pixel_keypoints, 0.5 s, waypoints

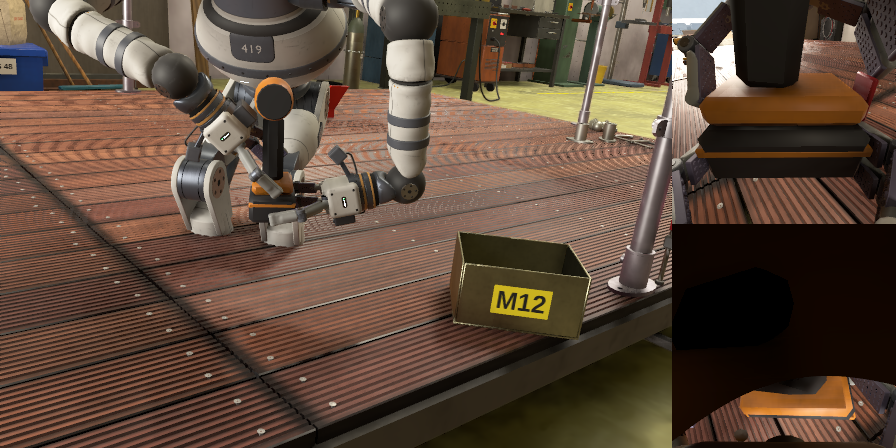R -96 -79 1090, 65 63 42, 8 50 -86, 120. L -108 -24 1100, -98 19 -4, -9 -29 95, 111. Camera 502, 9 -95 -31

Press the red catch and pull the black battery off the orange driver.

R391353499442407490442451511 L506455499437460495436489504
